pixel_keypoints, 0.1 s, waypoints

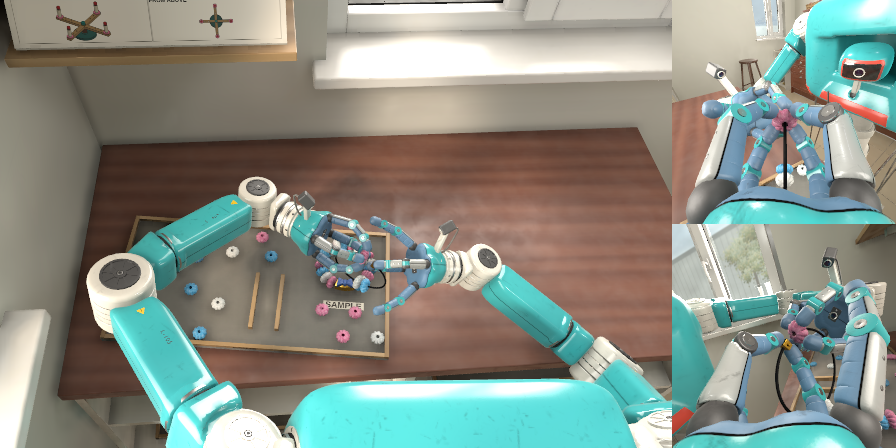R 69 70 1029, -90 -5 -44, -44 15 88, 6, tips 0 -9 123, 75 0 122, 0 10 123, -75 0 122. L 43 53 1029, 86 43 -26, -35 14 -93, 20, tips 0 18 123, 17 0 123, 0 -16 122, -17 0 123. Base. Camera 1080, 4 -57 -82

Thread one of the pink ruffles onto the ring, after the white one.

R597562500542559503537561498t500506497i499500500m500491495r500500500 L459504516515544511521540498t500495498i494499498m500506497r507499497 B500500500
